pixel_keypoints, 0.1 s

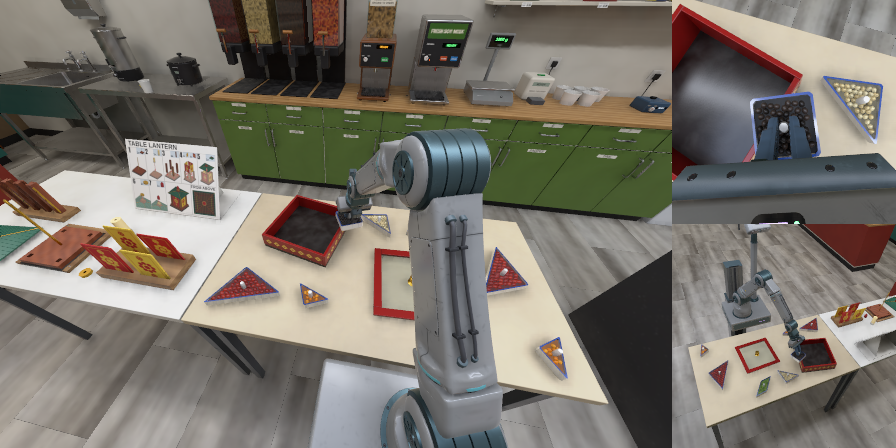R 49 -38 866, -11 31 95, 98 -15 16, 12. Base. Camera 1566, 0 -71 -71

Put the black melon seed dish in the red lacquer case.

R503465497495485497500483496 B500500500
